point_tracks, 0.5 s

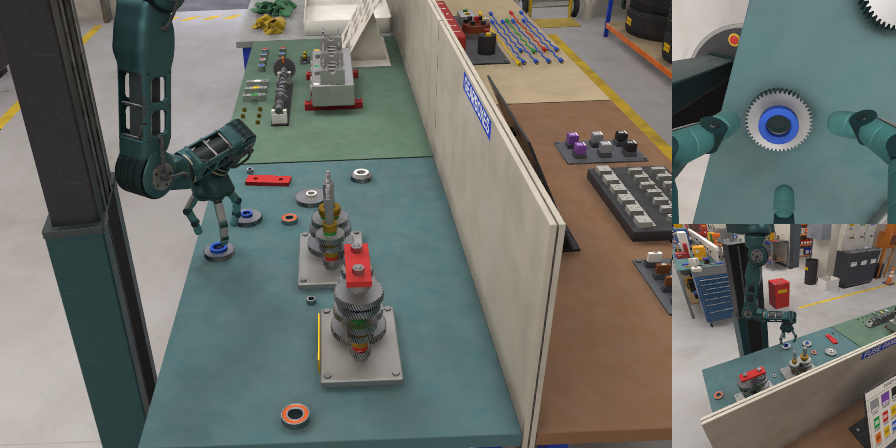R -273 13 1689, 4 87 49, 99 3 -14, 79, tips 0 -48 153, 41 24 152, -41 24 152. Base. Camera 914, -4 -87 -50
0: (211.1, 182.3, 1.630)
1: (197.1, 227.9, 1.696)
2: (238.2, 229.3, 1.682)
3: (0.000, -0.048, 0.153)
4: (0.041, 0.024, 0.152)
5: (-0.041, 0.024, 0.152)
base: (0.000, 0.000, 0.000)

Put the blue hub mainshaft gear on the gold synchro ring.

0: (208.9, 186.1, 1.632)
1: (194.5, 231.5, 1.697)
2: (236.0, 232.4, 1.687)
5: (-0.042, 0.024, 0.152)
